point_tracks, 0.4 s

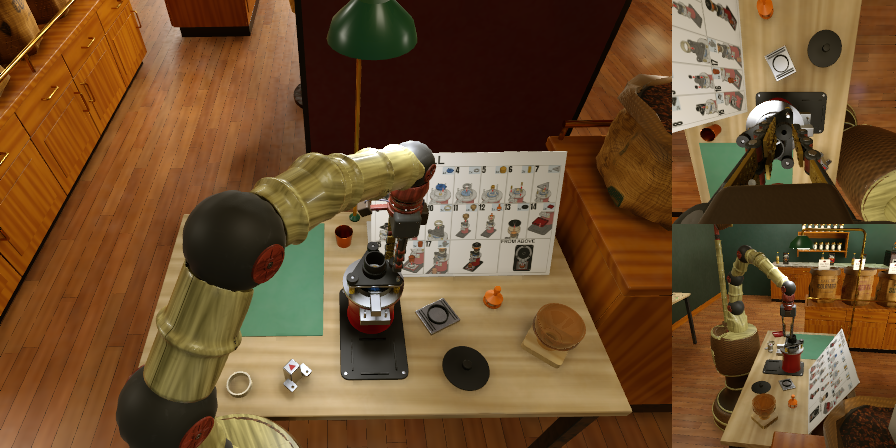R 135 78 1006, 0 67 74, 5 74 -67, 25. Base. Camera 1084, -1 -67 -75
0: (401.1, 221.9, 0.917)
1: (393.8, 249.7, 1.021)
2: (396.7, 265.7, 0.991)
base: (0.000, 0.000, 0.000)

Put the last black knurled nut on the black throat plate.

0: (404.7, 230.9, 0.929)
1: (398.3, 259.2, 1.030)
2: (400.2, 271.7, 1.007)
